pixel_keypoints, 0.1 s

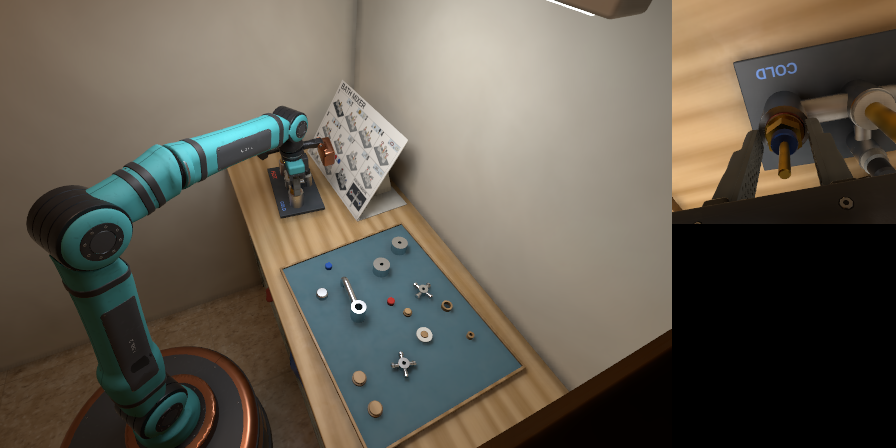R -130 -117 1130, -1 69 73, -33 -69 65, 40. Camera 825, 0 -69 -73

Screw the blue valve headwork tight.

R455398500466449506451438494
